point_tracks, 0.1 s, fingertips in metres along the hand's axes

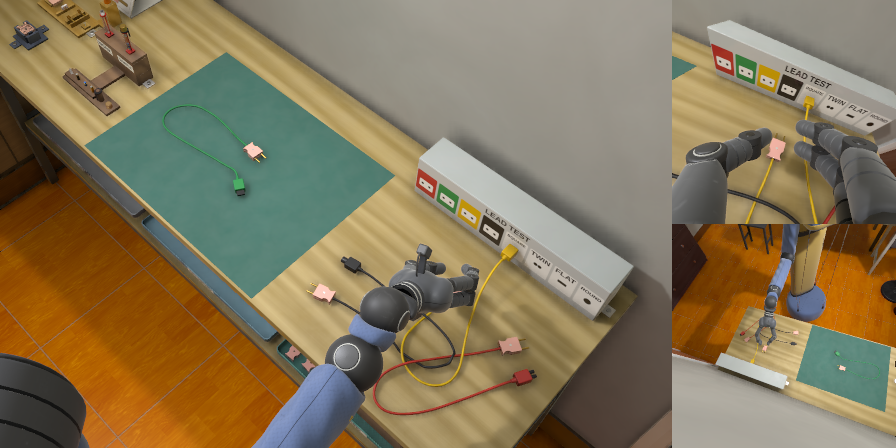R 215 93 1345, 53 -16 83, 84 28 -47, 29, tips 0 -27 177, 15 24 178, -15 25 178. Base. Camera 1261, 0 -56 -83
0: (422.7, 288.2, 1.245)
1: (438.1, 268.8, 1.357)
2: (462.0, 277.0, 1.334)
3 thumb: (0.000, -0.027, 0.177)
4 index: (0.015, 0.024, 0.178)
5 middle: (-0.015, 0.025, 0.178)
base: (0.000, 0.000, 0.000)

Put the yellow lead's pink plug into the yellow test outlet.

0: (417.3, 294.0, 1.254)
1: (432.4, 275.6, 1.367)
2: (455.7, 284.0, 1.345)
3 thumb: (0.000, -0.026, 0.177)
4 index: (0.015, 0.025, 0.178)
